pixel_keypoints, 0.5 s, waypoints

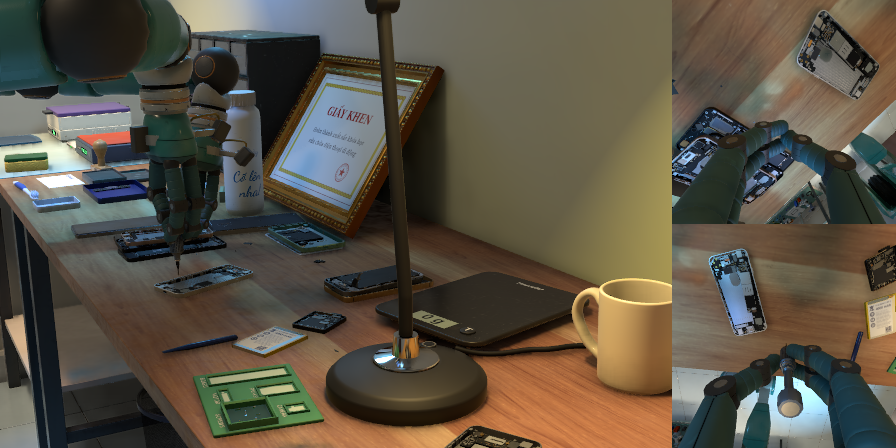R -203 6 1162, 3 97 24, 59 18 -79, 4, tips 0 -11 144, 12 11 146, -12 11 146. L -221 3 1385, -17 98 0, -34 -6 -94, 0, tips 0 5 145, 12 -3 147, -12 -5 146. Base. Camera 391, -2 -97 -25

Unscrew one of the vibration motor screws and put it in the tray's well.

R328374561331504558337509562t500520489i500483492m500483492 L366384500t500498500i500502499m500501499 B500500500
